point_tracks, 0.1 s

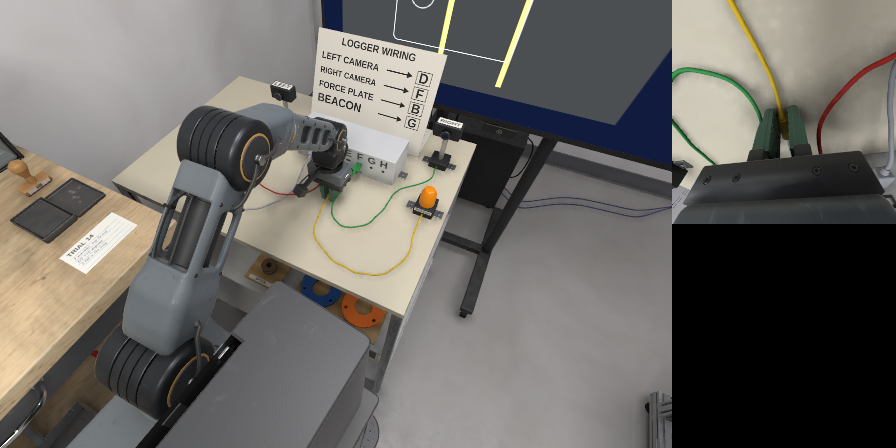R -14 -82 926, 3 59 80, -86 -39 32, 14. Base. Camera 706, -3 -60 -80
0: (327.6, 157.9, 0.830)
1: (335.3, 194.1, 0.921)
2: (324.2, 189.5, 0.932)
base: (0.000, 0.000, 0.000)

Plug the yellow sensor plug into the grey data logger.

0: (327.6, 157.9, 0.830)
1: (333.0, 193.1, 0.923)
2: (326.5, 190.4, 0.929)
